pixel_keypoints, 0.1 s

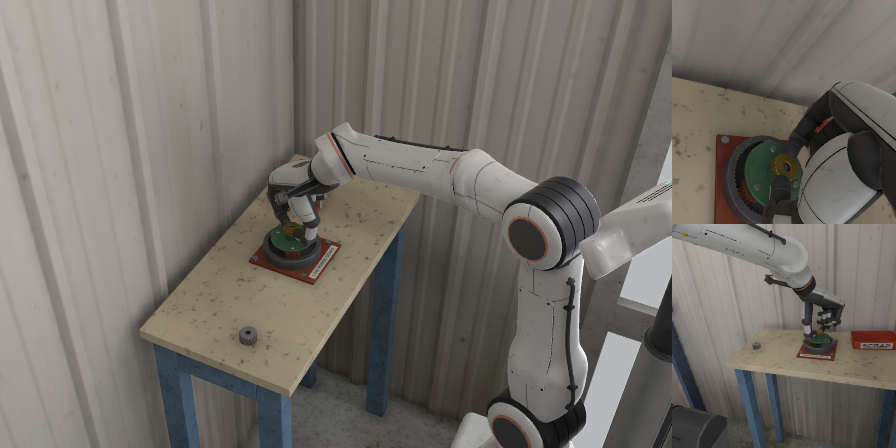R -82 17 1647, -1 76 64, -56 -54 63, 11, tips 24 44 154, 25 89 155, 9 64 89, -14 60 79, -31 59 72. Camera 1880, 2 -76 -65

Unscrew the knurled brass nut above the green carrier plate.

R455436500460514503453507498t503521491i504481491m500500500r500500500l501500501
